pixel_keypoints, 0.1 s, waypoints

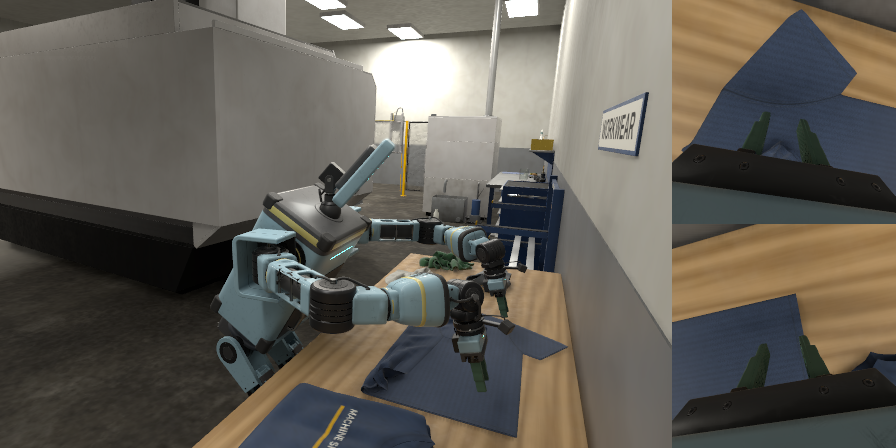R 339 363 995, 24 97 8, -41 17 -90, 42. L 559 290 1423, 26 96 8, -41 19 -89, 38. Base. Camera 1449, 2 -98 -20

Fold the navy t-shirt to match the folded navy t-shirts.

R633659500 L652576505654631513655624507 B500500500
